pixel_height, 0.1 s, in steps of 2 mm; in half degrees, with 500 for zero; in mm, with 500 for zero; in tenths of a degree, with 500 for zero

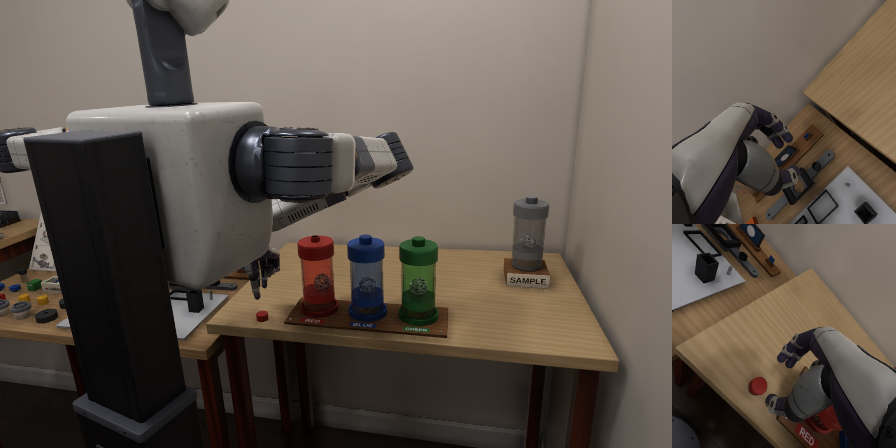R -214 485 1041, 1 100 0, -1 0 100, 45, tips 15 17 124, 23 77 125, 7 77 125, -10 40 66, -21 39 59. L -406 298 1325, 0 100 1, -49 1 -87, 32, tips 15 -24 124, 24 -70 125, 6 -70 125, -10 -40 66, -22 -39 60. Base. Camera 1391, -1 30 95, 100 5 0

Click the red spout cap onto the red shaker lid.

R258291448500498501501t500499500i500501500m500500500r500500500l500500500 L202190547500500500499t500500500i500500500m500499500r500500500l500500500 B500500500
